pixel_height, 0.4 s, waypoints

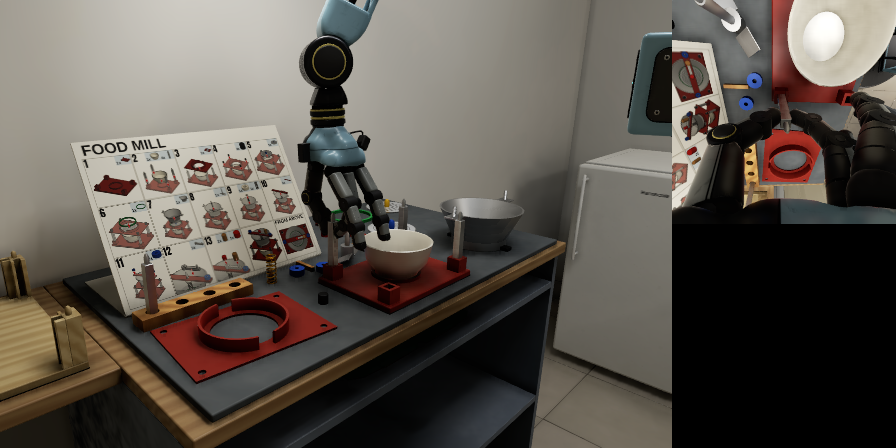R -6 266 865, 4 100 -3, 69 -5 -72, 7, tips 0 -15 175, 30 94 176, 0 15 177, -30 95 176. Base. Camera 393, 0 29 96, 100 0 0

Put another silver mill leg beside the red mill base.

R332227121500500499493t500518491i500500500m500471486r500500500 B500500500
